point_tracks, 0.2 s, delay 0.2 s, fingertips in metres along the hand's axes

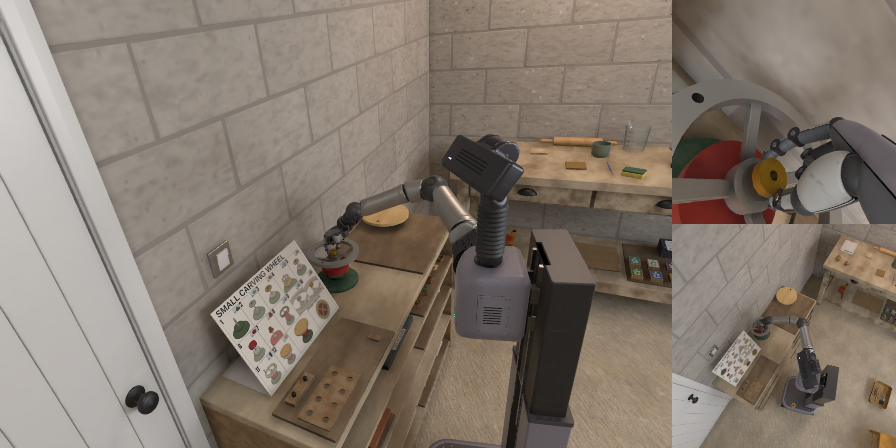R -11 102 1598, 7 89 45, -89 -15 43, 5, tips 0 28 104, 26 54 106, 5 37 59, -8 35 52. Base. Camera 976, -11 -88 -47
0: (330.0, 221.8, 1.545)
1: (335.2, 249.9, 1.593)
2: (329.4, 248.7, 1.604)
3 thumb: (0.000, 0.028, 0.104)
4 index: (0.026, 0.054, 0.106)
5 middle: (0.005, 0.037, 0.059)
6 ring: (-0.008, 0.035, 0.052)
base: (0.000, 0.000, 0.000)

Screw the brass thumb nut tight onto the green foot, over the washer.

0: (330.2, 221.8, 1.545)
1: (334.8, 249.7, 1.594)
2: (330.2, 248.8, 1.603)
3 thumb: (0.016, 0.039, 0.100)
4 index: (0.018, 0.037, 0.100)
5 middle: (0.005, 0.037, 0.058)
6 ring: (-0.008, 0.035, 0.051)
